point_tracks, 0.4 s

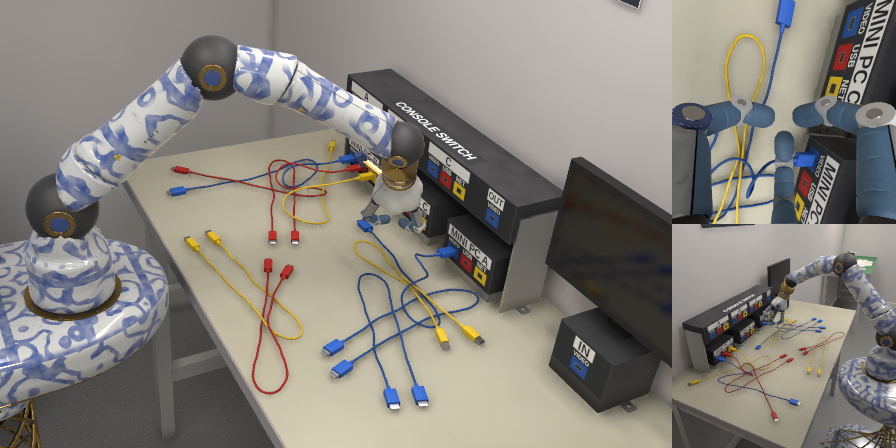R 112 -10 1547, 2 47 88, 96 -25 11, 19, tips 0 -18 132, 15 8 133, -15 9 133. Base. Camera 909, 7 -84 -53
0: (397.2, 185.2, 1.442)
1: (384.5, 220.4, 1.545)
2: (404.1, 215.3, 1.549)
3: (0.000, -0.018, 0.132)
4: (0.015, 0.008, 0.133)
5: (-0.015, 0.009, 0.133)
base: (0.000, 0.000, 0.000)

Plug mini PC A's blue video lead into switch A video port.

0: (403.6, 170.2, 1.485)
1: (378.5, 210.7, 1.574)
2: (390.6, 199.3, 1.595)
3: (0.000, -0.018, 0.133)
